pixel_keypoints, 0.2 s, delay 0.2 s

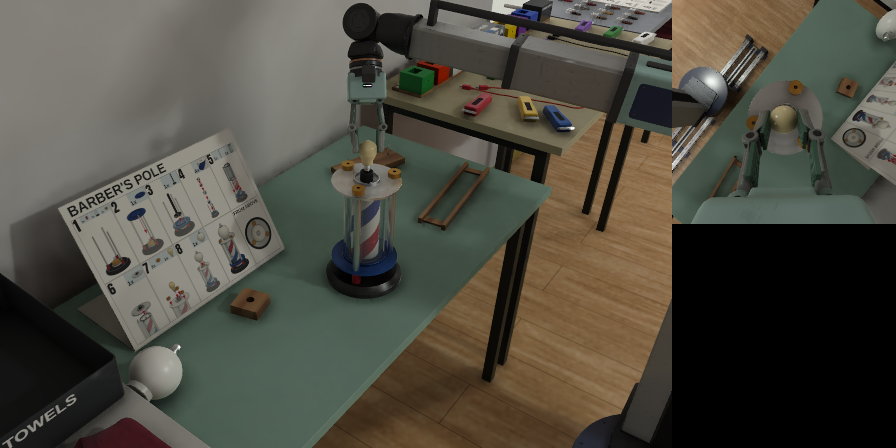R 61 -152 1252, 3 100 5, -100 3 -4, 34. Base. Camera 893, 0 -83 -56

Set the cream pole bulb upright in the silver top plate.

R529293504542387504519388504 B500500500
